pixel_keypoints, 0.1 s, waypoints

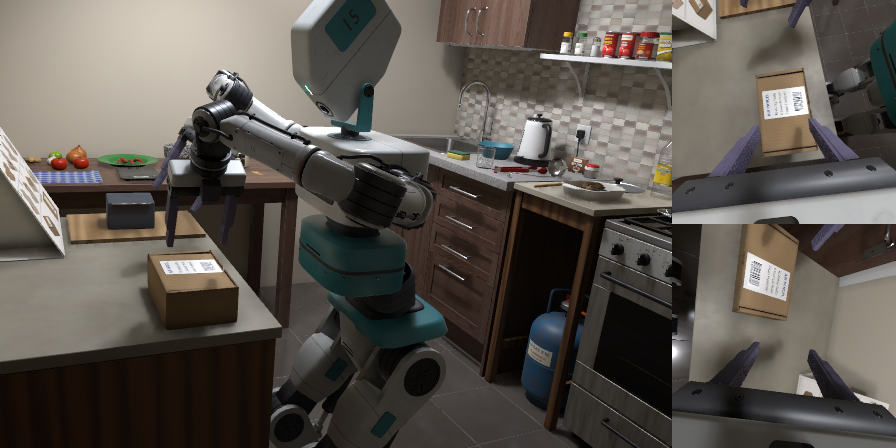R -352 -64 1370, -48 86 -14, -71 -48 -51, 90. L -265 25 1174, -26 75 60, 90 -4 43, 90. Base. Camera 1385, 9 -96 -28

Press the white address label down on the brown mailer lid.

R369387501362474500321435500 L369436477389511478331515477 B500500500
